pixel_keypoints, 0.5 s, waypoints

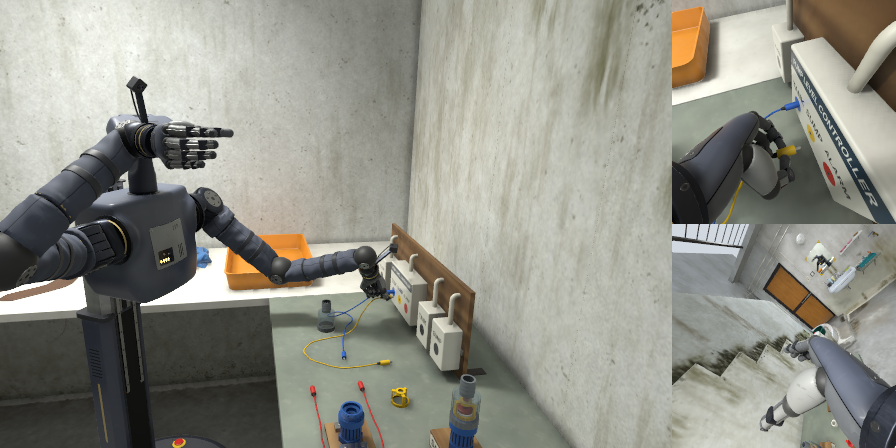R -201 -152 767, 100 0 0, 0 25 -97, 96, tips 15 -12 123, 21 106 124, 4 106 125, -13 107 122, -28 104 102. L 173 262 1532, 47 87 15, 22 4 -97, 2, tips 18 -34 106, 18 -57 108, 6 -45 63, -10 -43 56, -22 -42 51. Base. Camera 748, 2 -96 -27

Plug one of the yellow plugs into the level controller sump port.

R313366499391364499374370499 L533573522549617523548616516t501490495i502511494m500500500r501501500l501502502 B500500500
